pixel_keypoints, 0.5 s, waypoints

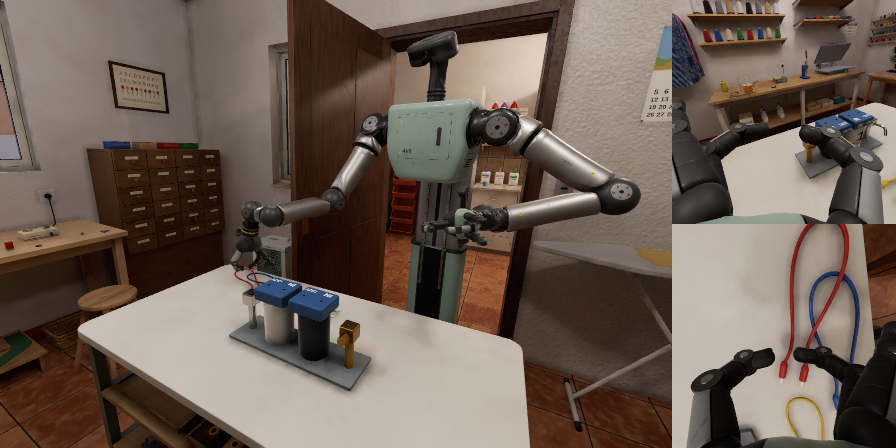R -337 170 1131, -20 92 34, 66 -13 74, 19, tips 0 -19 129, 23 103 129, 0 18 130, -23 103 129. L 242 15 719, -77 14 -62, -63 -3 78, 31, tips 0 26 129, 23 -103 129, 0 -24 131, -23 -103 129. Base. Camera 521, 2 -97 -25

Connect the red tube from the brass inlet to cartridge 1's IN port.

R413538477411587475424580474t500500500i500500500m500500501r500500500 L625497500589507503611508495t500500500i500499500m500499500r500499500
